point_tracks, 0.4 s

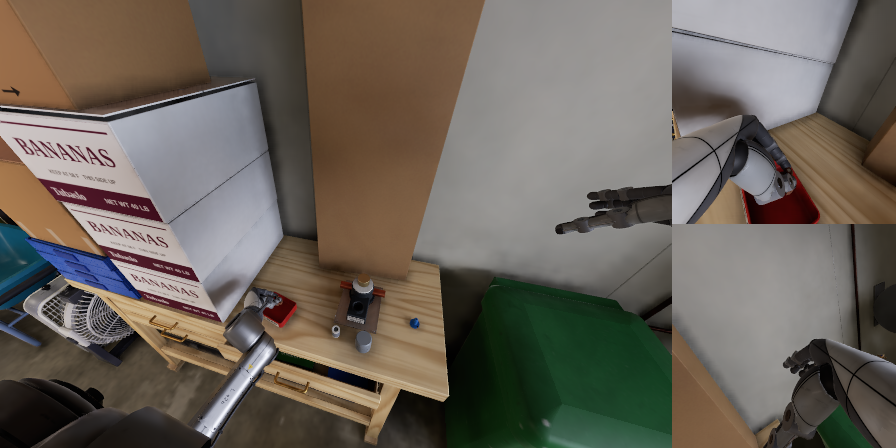R 409 -21 389, -39 4 92, 86 -35 38, 104, tips 9 -10 133, 25 112 135, 7 113 135, -11 113 131. L -213 258 829, 47 23 85, 75 41 -52, 1, tips 16 -37 134, 17 -60 135, 7 -49 68, -11 -47 60. Camera 789, 0 -78 -62
0: (719.6, 201.1, 0.279)
1: (564.0, 223.5, 0.366)
2: (598.6, 198.9, 0.413)
3: (0.009, -0.010, 0.133)
4: (0.025, 0.112, 0.135)
5: (0.007, 0.113, 0.135)
6: (-0.011, 0.113, 0.131)
10: (247.7, 297.8, 0.726)
11: (276.4, 298.0, 0.823)
12: (272.7, 294.6, 0.834)
13: (0.016, -0.037, 0.134)
14: (0.017, -0.060, 0.135)
15: (0.007, -0.049, 0.068)
16: (-0.011, -0.047, 0.060)

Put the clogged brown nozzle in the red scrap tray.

0: (719.8, 201.1, 0.279)
1: (564.0, 223.5, 0.366)
2: (598.7, 198.8, 0.412)
10: (248.4, 299.9, 0.732)
11: (276.6, 299.8, 0.829)
12: (273.2, 296.5, 0.840)
13: (0.020, -0.070, 0.119)
14: (0.025, -0.027, 0.117)
15: (0.007, -0.048, 0.068)
